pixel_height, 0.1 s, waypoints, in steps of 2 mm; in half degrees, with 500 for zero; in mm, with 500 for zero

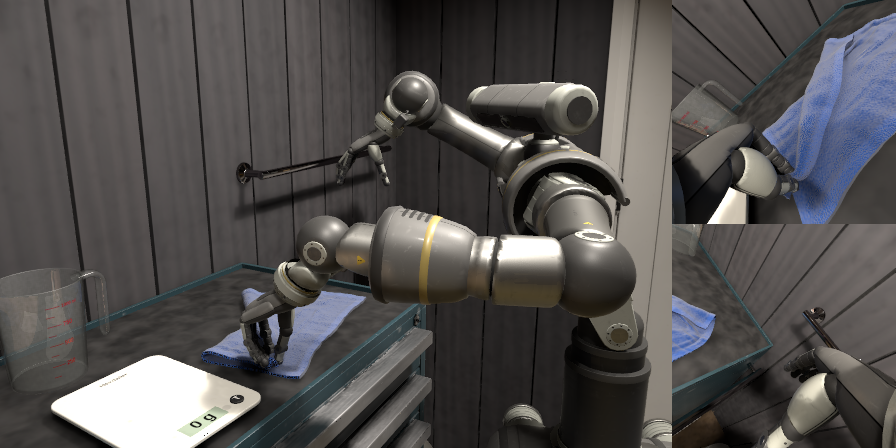R 54 192 1183, 0 100 0, -97 0 24, 81, tips 13 -10 103, 18 89 104, 3 90 105, -11 90 102, -24 88 86. L -98 366 736, 0 100 0, 90 0 -44, 0, tips 11 -30 106, 14 -45 106, 2 -42 106, -10 -39 102, -23 -40 92. Camera 1353, -1 23 97, 100 2 0

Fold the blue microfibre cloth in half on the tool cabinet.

L274350496500496500499t503479492i502513495m501505497r500499500l500499500
